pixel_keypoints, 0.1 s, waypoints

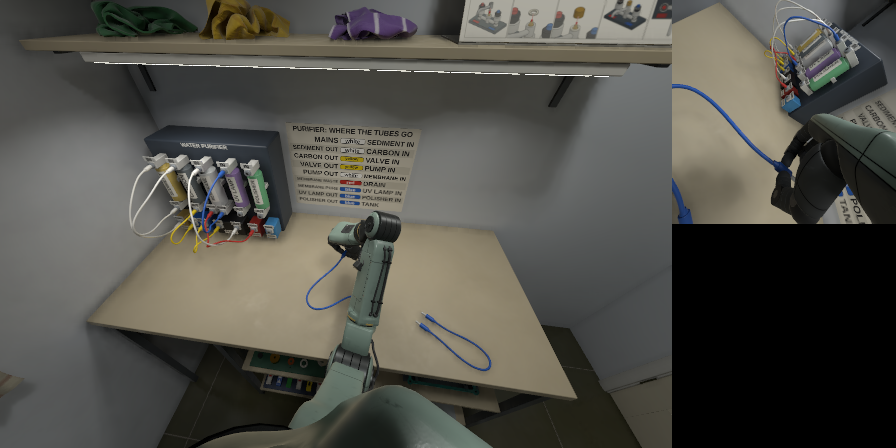R 32 99 793, 13 56 82, -81 -42 42, 1, tips 22 41 128, 25 66 131, 8 54 75, -14 52 68. Base. Head -54 43. Camera 756, 0 -73 -68

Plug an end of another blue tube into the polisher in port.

R506525609511551598506548596t502511495i502487492m500500500r500499500 B500500500 E497500
